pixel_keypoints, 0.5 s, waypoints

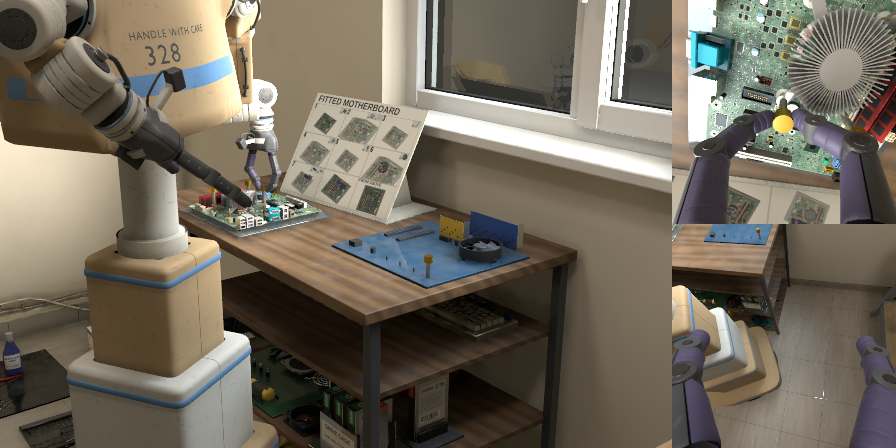R -168 -54 1112, 48 44 76, 71 32 -63, 126, tips 0 -74 146, 0 74 147. L -184 -96 2204, 1 95 30, -82 -16 54, 12, tips 0 14 146, 0 -14 146. Base. Camera 651, -1 -95 -30

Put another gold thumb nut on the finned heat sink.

R308363500335412500405461500 L425374500425441500429445500t500484493i500519491 B500500500
